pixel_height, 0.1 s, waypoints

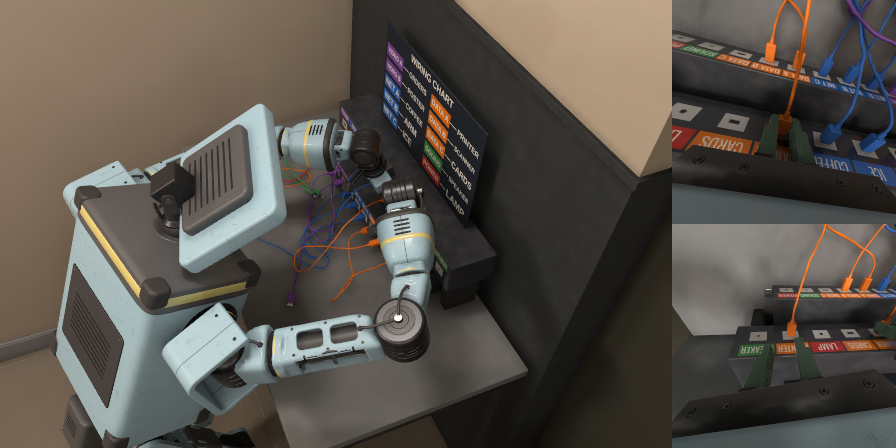R 204 1155 1014, 27 94 22, -60 -1 80, 30. L 145 1228 1233, 31 94 13, -39 0 92, 16. Base. Camera 1388, 1 74 68, 100 -1 0

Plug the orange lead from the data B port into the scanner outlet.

R415239233500499501500 L384196161501499501514 B499500500
